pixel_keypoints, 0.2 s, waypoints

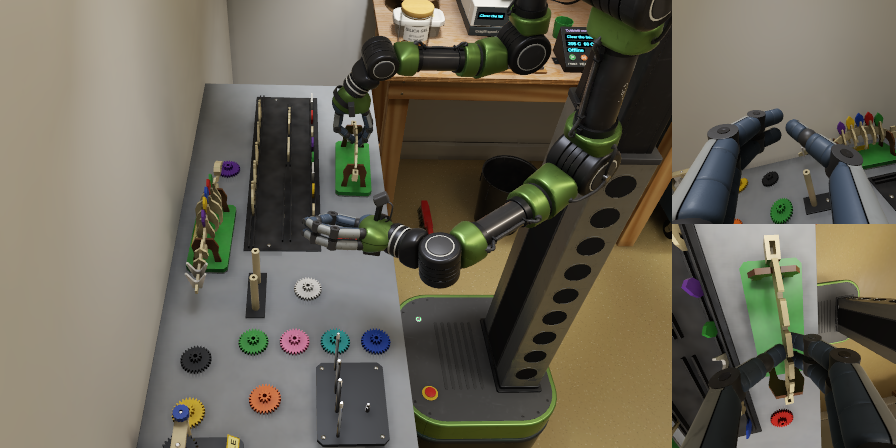R 46 -213 1571, 8 67 73, 100 -5 -6, 0, tips 0 -5 143, 12 10 147, -12 10 148. L -44 2 1133, -99 -13 -11, -4 -44 90, 3, tips 0 11 146, 12 -10 147, -12 -10 147. Base. Camera 1945, 5 -69 -72

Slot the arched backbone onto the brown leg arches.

R513313503513372502521372502t500525485i500476487m500473486 L540513499475497498475504502t500500500i500500499m500500499 B500500500
